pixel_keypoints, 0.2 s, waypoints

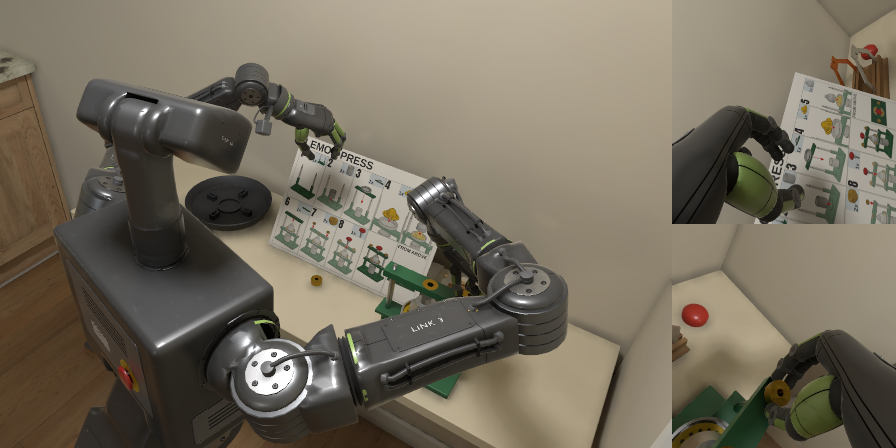R 249 132 1052, -7 78 62, 95 24 -21, 22, tips 15 28 124, 24 65 125, 7 64 124, -10 43 56, -22 42 51. L -30 -154 1233, 16 62 77, -99 14 8, 34, tips 14 -22 124, 24 -71 125, 6 -71 125, -10 -40 66, -21 -39 60. Base. Camera 977, 7 -78 -62

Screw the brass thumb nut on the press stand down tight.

R647531501625600501639608500t502515496i499493498m500494498r500500500l501499501 L475330500472396500499391500t500501500i500499500m500501500r500500500l500499499 B500500500
